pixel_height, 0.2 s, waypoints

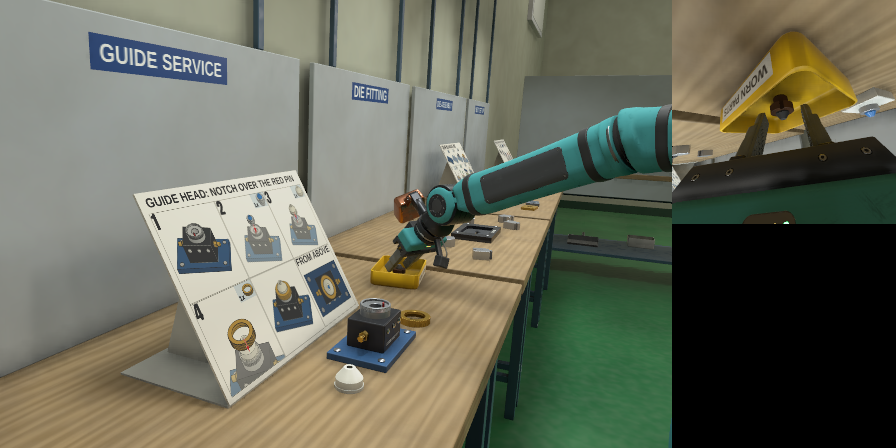R 160 332 1188, -39 75 54, -81 0 -58, 46. Camera 368, 1 20 98, 100 -3 0

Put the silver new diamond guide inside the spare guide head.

R399257052500501500500
